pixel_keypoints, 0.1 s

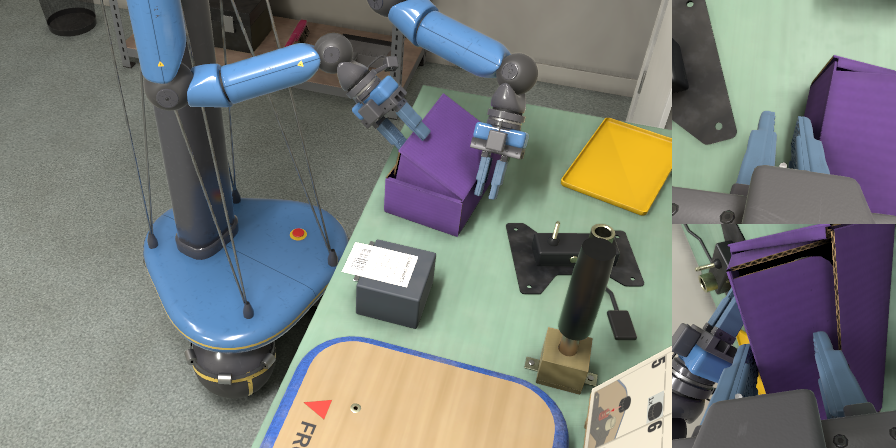R 149 -164 1531, 69 71 15, -54 37 75, 48. L 285 -62 1501, -22 96 16, -91 -26 32, 17. Base. Camera 1049, 0 -73 -68

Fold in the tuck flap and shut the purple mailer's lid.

R534306500586363502567385499 L665357500637446501659454500
